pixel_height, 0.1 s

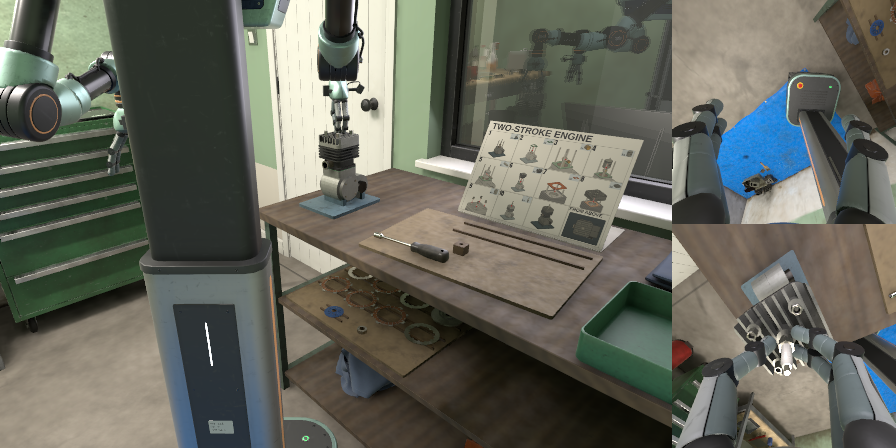R 2 286 1423, 0 100 1, 28 1 -96, 16, tips 0 -17 145, 12 16 147, -12 15 146. L -481 299 1070, 0 100 0, 100 0 -2, 126, tips 0 75 145, 12 -74 147, -12 -74 147. Base. Camera 540, -1 40 92, 100 2 0

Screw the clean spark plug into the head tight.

R338128253500500500502t500499500i500501500m500500500 L142167241500500500500 B500500500
